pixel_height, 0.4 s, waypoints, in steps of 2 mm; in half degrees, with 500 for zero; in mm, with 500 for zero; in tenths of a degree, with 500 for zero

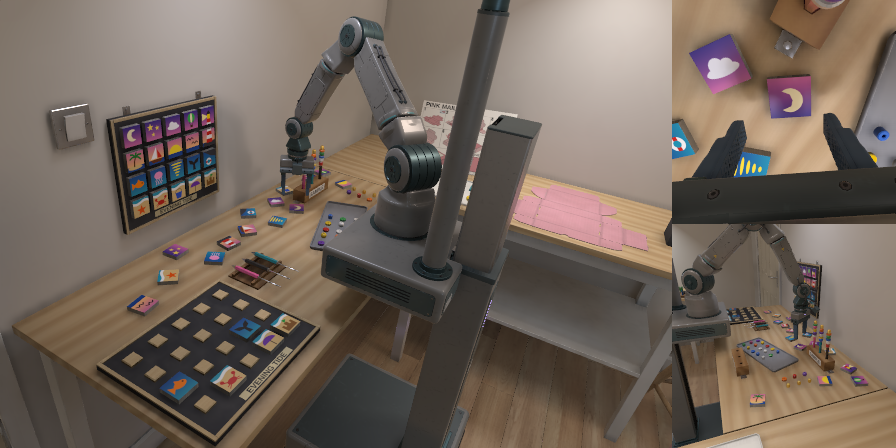R -77 658 1404, 0 100 0, 100 0 9, 70. Base. Camera 1536, 5 48 87, 100 -9 0

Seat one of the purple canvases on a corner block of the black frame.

R296192433501500500500 B500500501
